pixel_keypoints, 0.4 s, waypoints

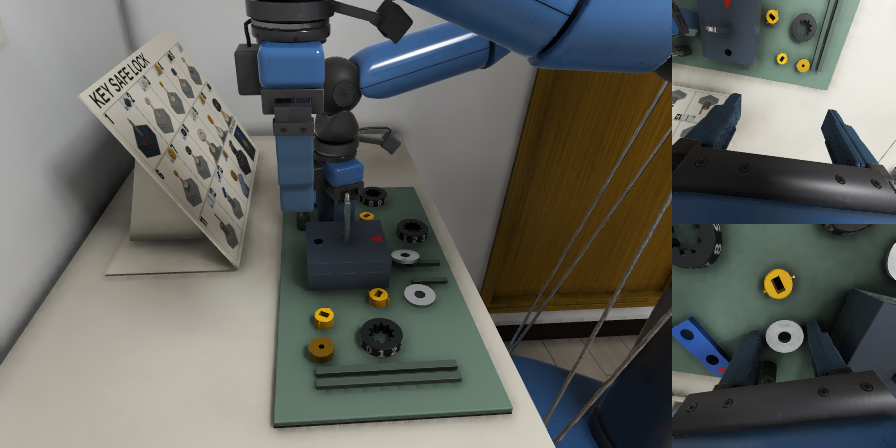R -2 -2 729, -1 83 56, 45 50 -74, 52. L -38 -52 432, -1 83 55, 7 55 -83, 94. Base. Camera 426, 1 -83 -55

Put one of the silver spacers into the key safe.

R498397500491486488505508513 L455223501 B500500500
